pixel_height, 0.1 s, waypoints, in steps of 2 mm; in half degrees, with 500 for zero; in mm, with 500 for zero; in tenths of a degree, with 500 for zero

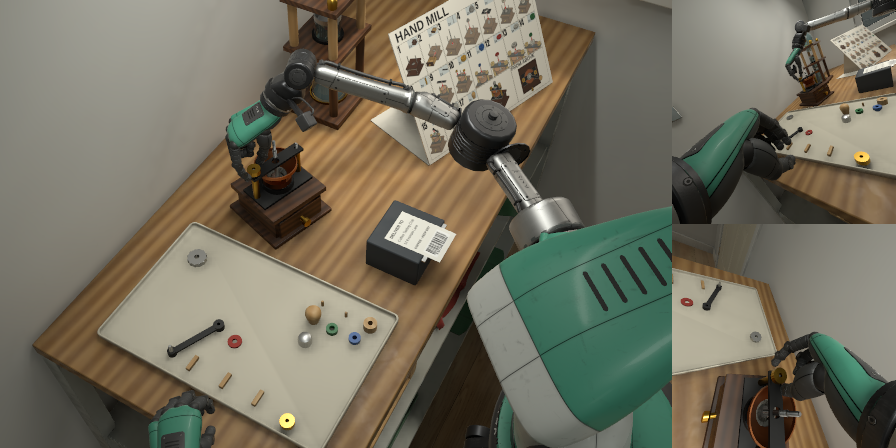R -163 987 932, -1 100 0, -95 -1 -30, 7, tips -1 30 125, 32 61 126, 6 43 70, -9 40 63, -22 39 56. L -201 1035 453, 13 83 54, 20 51 -84, 16, tips 15 -32 124, 21 -62 125, 4 -62 125, -13 -63 122, -28 -65 109. Base. Camera 2004, -1 78 63, 100 1 0

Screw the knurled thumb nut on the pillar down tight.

R252166509500500499493t505508499i495491498m500500499r500500499l500500500 L207420484500500501501t500500500i500500500m500499500r500499500l500501500 B500500500
